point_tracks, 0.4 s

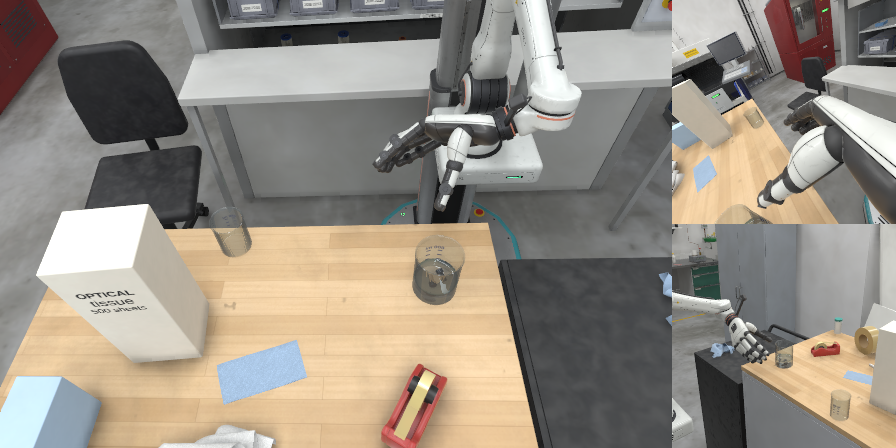R 151 -87 919, -56 82 14, -68 -55 48, 136, tips 22 -13 176, 30 146 177, 5 146 178, -18 147 173, -39 142 148. Camera 846, -7 -62 -79
0: (445.0, 129.9, 0.902)
1: (440.6, 200.5, 0.882)
2: (381.6, 161.4, 0.957)
3: (0.022, -0.013, 0.176)
4: (0.030, 0.146, 0.177)
5: (0.005, 0.146, 0.178)
6: (-0.018, 0.147, 0.173)
7: (-0.039, 0.142, 0.148)

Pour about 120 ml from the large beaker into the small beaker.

0: (479.2, 156.8, 0.887)
1: (481.7, 229.5, 0.867)
2: (414.3, 191.4, 0.937)
5: (0.005, 0.146, 0.177)
6: (-0.018, 0.147, 0.172)
7: (-0.040, 0.145, 0.146)
